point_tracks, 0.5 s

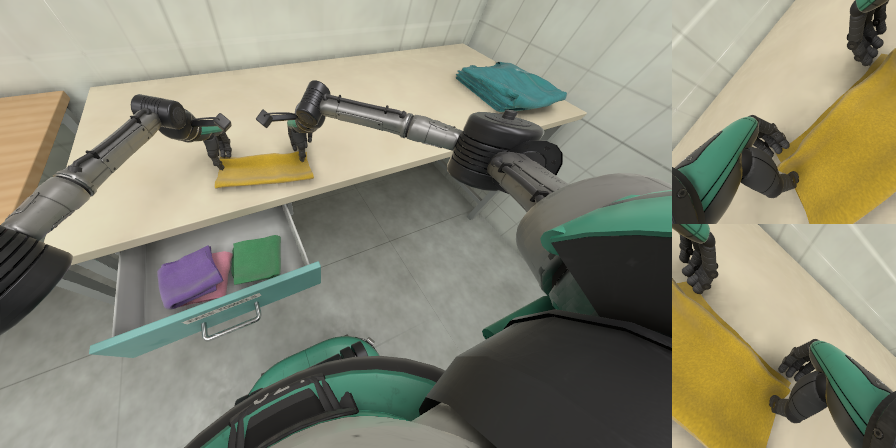R -109 -214 664, -5 55 83, -38 -78 50, 37, tips 15 21 124, 21 73 125, 4 73 125, -13 73 122, -28 75 109. L -319 -184 636, -5 56 83, -2 83 -56, 36, tips 15 -21 125, 21 -72 125, 4 -72 126, -13 -72 121, -27 -75 109. Base. Head -23 49. Camera 1267, 6 -55 -83
0: (294.3, 111.8, 0.565)
1: (301.1, 157.0, 0.650)
2: (295.5, 145.1, 0.679)
3: (0.015, 0.021, 0.124)
4: (0.021, 0.073, 0.125)
5: (0.004, 0.073, 0.125)
6: (-0.013, 0.073, 0.122)
7: (-0.028, 0.075, 0.109)
10: (204.2, 118.2, 0.537)
11: (219.5, 165.0, 0.620)
12: (225.5, 151.8, 0.652)
13: (0.015, -0.021, 0.125)
14: (0.021, -0.072, 0.125)
15: (0.004, -0.072, 0.126)
16: (-0.013, -0.072, 0.121)
17: (-0.027, -0.075, 0.109)
base: (0.000, 0.000, 0.000)
head: (-0.400, 0.849)

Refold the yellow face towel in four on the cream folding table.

0: (294.3, 112.1, 0.564)
1: (300.5, 156.1, 0.653)
2: (295.9, 146.3, 0.676)
3: (0.015, 0.026, 0.124)
4: (0.021, 0.068, 0.125)
5: (0.004, 0.068, 0.125)
6: (-0.013, 0.068, 0.122)
7: (-0.028, 0.070, 0.109)
10: (204.1, 118.4, 0.536)
11: (220.1, 163.7, 0.623)
12: (224.7, 153.3, 0.648)
13: (0.015, -0.027, 0.125)
14: (0.021, -0.067, 0.125)
15: (0.004, -0.065, 0.126)
16: (-0.013, -0.067, 0.121)
17: (-0.027, -0.070, 0.109)
